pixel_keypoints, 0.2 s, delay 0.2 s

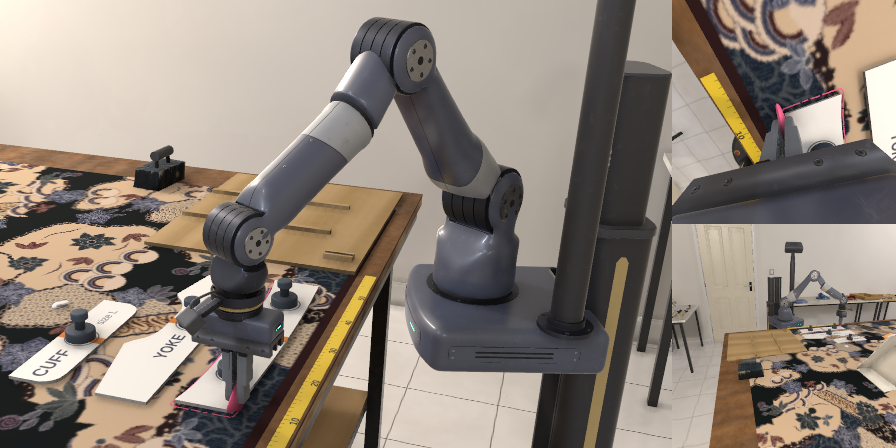R -131 223 1062, -5 94 34, -94 -15 29, 6. Base. Camera 614, 4 -94 -35

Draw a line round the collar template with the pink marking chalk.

R409619521416739523402735521 B500500500
